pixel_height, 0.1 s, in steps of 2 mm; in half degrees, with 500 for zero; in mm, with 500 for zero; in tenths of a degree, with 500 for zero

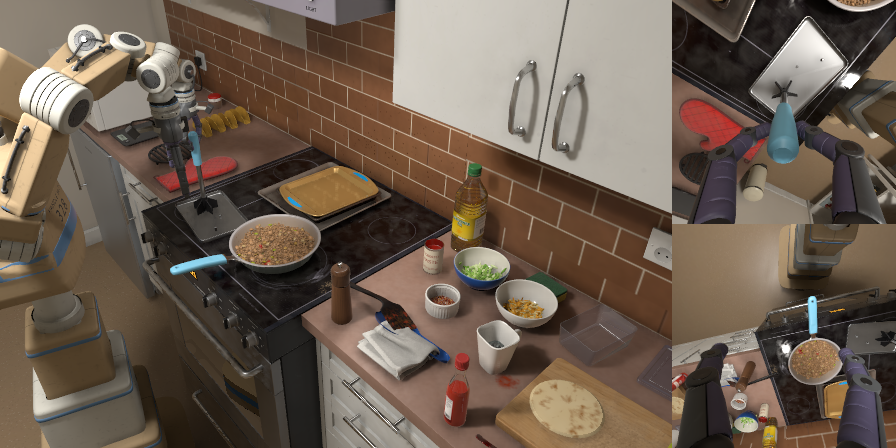R -369 622 1137, 0 100 0, -41 0 91, 126, tips 0 -74 146, 0 74 147. L -464 784 1636, 1 100 1, -25 1 -97, 24, tips 0 20 145, 0 -21 146. Base. Camera 1946, -2 56 83, 100 3 0

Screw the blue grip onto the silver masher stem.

R178175662 L193143580500500500485t500492498i500511497 B500500500
